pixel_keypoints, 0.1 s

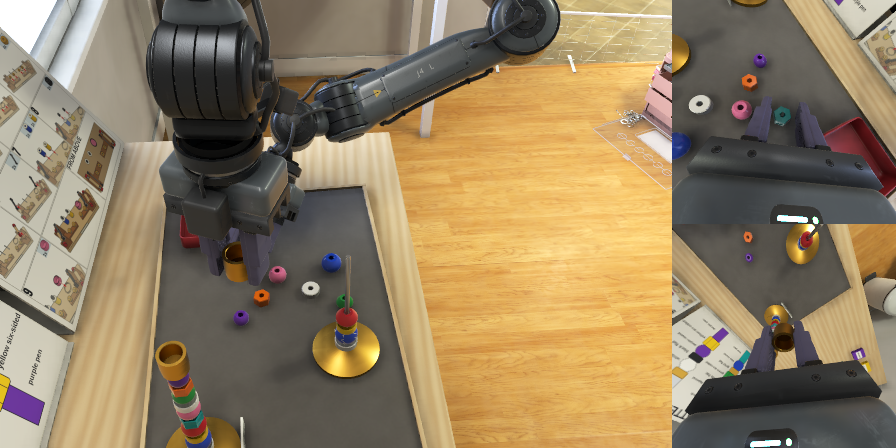R -92 36 602, 0 70 71, 95 22 -22, 29. L -136 48 945, -35 94 -6, -90 -31 31, 35. Base. Camera 738, 0 -70 -71

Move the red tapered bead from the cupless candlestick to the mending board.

R387408499394551494412558504 L438419483 B500500500
